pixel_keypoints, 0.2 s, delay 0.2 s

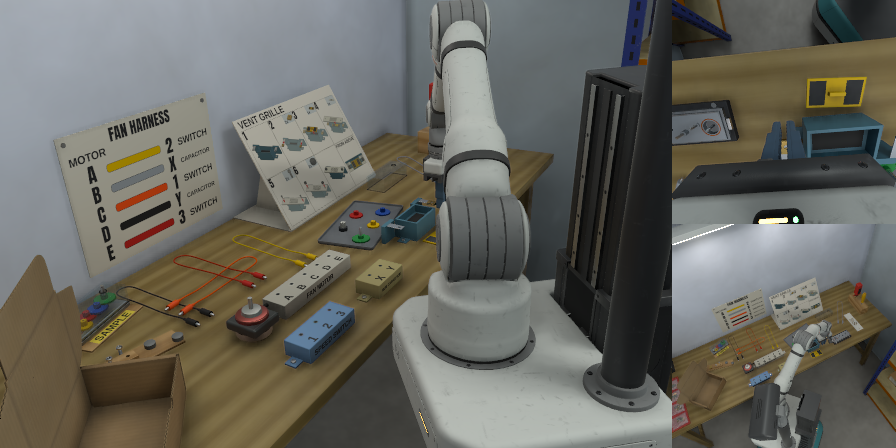R 260 -53 1496, 7 90 43, -56 39 -73, 7. Base. Camera 650, -6 -90 -42

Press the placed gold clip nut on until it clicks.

R601396504604462505598469502 B500500500
